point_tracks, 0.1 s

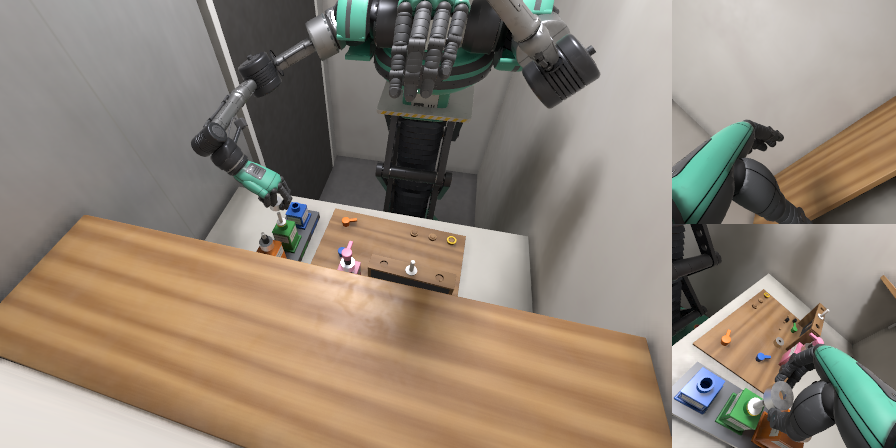R -159 -57 870, 8 61 79, 95 18 -23, 29, tips 15 25 124, 24 69 125, 6 69 125, -10 43 56, -22 41 51. L 88 -172 420, -7 91 40, 28 -36 89, 96, tips 15 12 123, 21 -106 124, 4 -106 125, -13 -107 122, -28 -104 102. Base. Camera 855, -8 -62 -78
0: (262.6, 166.6, 0.775)
1: (265.3, 199.5, 0.875)
2: (282.6, 202.7, 0.864)
3: (0.015, 0.025, 0.124)
4: (0.024, 0.069, 0.125)
5: (0.006, 0.069, 0.125)
6: (-0.010, 0.043, 0.056)
7: (-0.022, 0.041, 0.051)
10: (421.9, -30.3, 0.372)
11: (409.0, 86.1, 0.471)
12: (400.1, 86.1, 0.368)
13: (0.015, 0.012, 0.123)
14: (0.021, -0.106, 0.124)
15: (0.004, -0.106, 0.125)
16: (-0.013, -0.107, 0.122)
17: (-0.028, -0.104, 0.102)
base: (0.000, 0.000, 0.000)

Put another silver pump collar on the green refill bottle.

0: (263.4, 170.2, 0.785)
1: (268.6, 202.8, 0.883)
2: (280.5, 205.0, 0.875)
3: (0.016, 0.033, 0.123)
4: (0.023, 0.065, 0.125)
5: (0.006, 0.065, 0.124)
6: (-0.011, 0.043, 0.056)
7: (-0.021, 0.040, 0.051)
10: (422.2, -30.3, 0.372)
11: (409.2, 86.1, 0.471)
12: (400.4, 86.1, 0.368)
